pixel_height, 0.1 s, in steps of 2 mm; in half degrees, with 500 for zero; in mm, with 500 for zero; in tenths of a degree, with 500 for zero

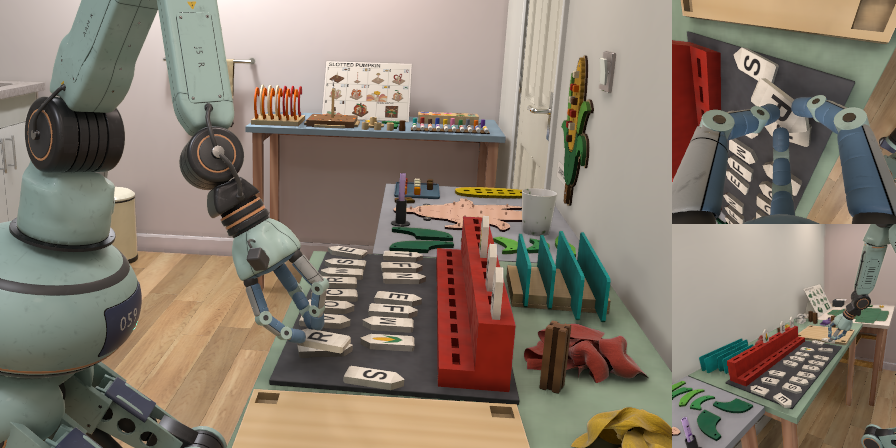R -28 401 919, 51 84 -16, -75 53 40, 20, tips 0 -13 144, 18 7 146, -21 8 147. Base. Camera 1204, 1 27 96, 100 -2 0

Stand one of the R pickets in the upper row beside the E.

R326306411523529487485t500500500i491499497m509499497 B500500500
